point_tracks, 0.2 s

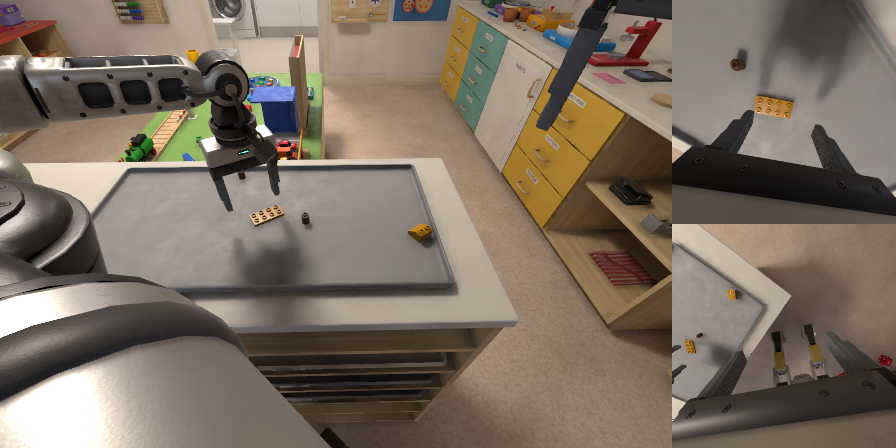R 228 -66 222, 0 70 72, 76 46 -45, 110. L -158 -54 556, 0 70 71, -86 36 -36, 81. Base. Head 40 46. Camera 430, 0 -70 -72
0: (829.5, -102.1, 0.136)
1: (544.4, 109.8, 0.251)
2: (759.7, 167.5, 0.193)
10: (236.0, 136.6, 0.471)
11: (224.4, 203.5, 0.538)
12: (276.1, 186.1, 0.574)
base: (0.000, 0.000, 0.000)
head: (0.701, 0.800)

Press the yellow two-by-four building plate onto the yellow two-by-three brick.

0: (830.1, -102.4, 0.136)
1: (544.5, 109.8, 0.251)
2: (760.0, 167.6, 0.193)
10: (248.6, 142.9, 0.486)
11: (236.4, 207.4, 0.553)
12: (285.5, 189.4, 0.590)
head: (0.698, 0.800)
